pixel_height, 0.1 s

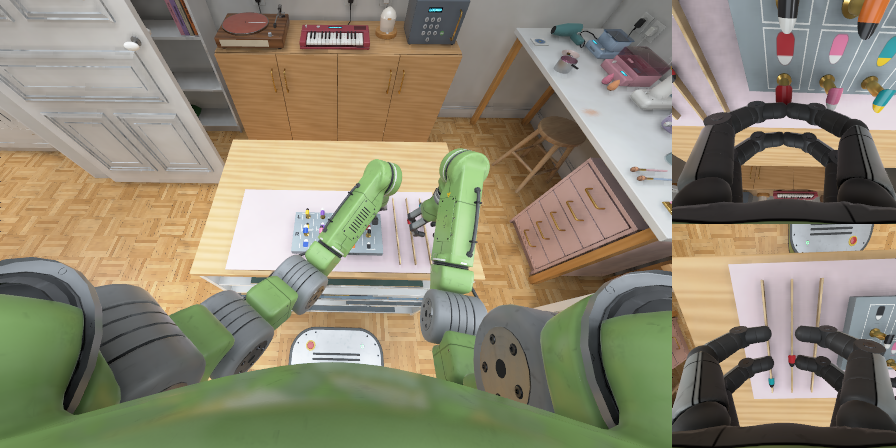R 273 643 331, 0 100 -8, -100 0 2, 23, tips 19 -20 131, 18 19 130, -18 20 131, -18 -19 130. L 110 683 452, 1 95 32, -100 0 2, 0, tips 18 8 130, 18 -4 130, -18 -6 130, -18 6 130. Base. Camera 755, 0 88 48, 100 0 0

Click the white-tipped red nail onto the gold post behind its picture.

Ri500500500m500500500r500500500 L368203081499500500500t500495497i500507497m500508497r500492497 B500500500
